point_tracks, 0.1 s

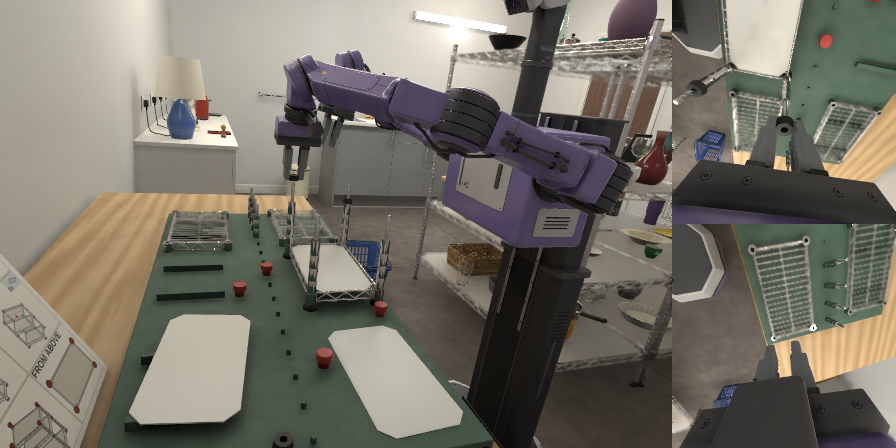R -24 -235 1148, -29 92 25, -91 -19 -36, 20. L -96 -116 917, -15 85 50, -96 0 -29, 22. Base. Camera 407, 10 -94 -32
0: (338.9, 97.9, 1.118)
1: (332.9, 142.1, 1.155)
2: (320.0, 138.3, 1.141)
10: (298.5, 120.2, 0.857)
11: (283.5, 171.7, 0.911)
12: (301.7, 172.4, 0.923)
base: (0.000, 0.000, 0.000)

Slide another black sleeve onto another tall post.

0: (338.9, 98.0, 1.118)
1: (332.9, 142.1, 1.155)
2: (320.0, 138.3, 1.141)
10: (298.1, 124.6, 0.860)
11: (287.9, 175.8, 0.917)
12: (296.7, 176.1, 0.923)
